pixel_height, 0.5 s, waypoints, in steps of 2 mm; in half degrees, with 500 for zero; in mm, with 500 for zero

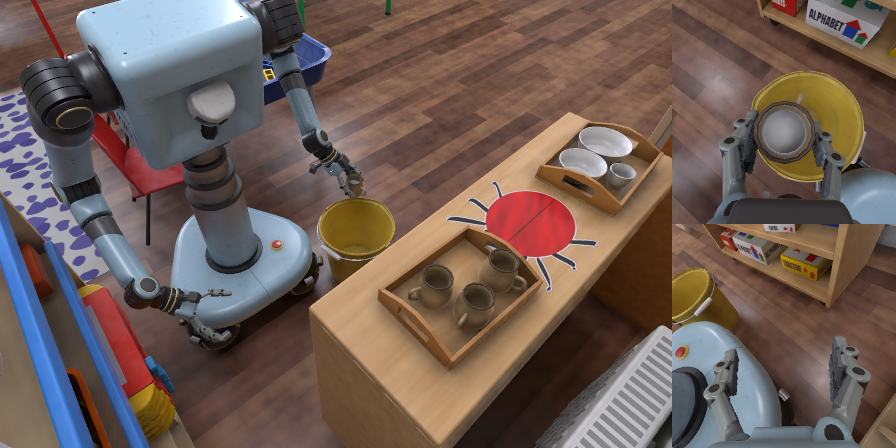R -319 1030 573, 75 66 7, -9 20 -98, 104. L 52 1016 1064, 57 81 -11, -31 8 -95, 62. Camera 1416, -1 75 66, 100 1 0

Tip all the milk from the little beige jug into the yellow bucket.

R225316193 L355191183537514506486
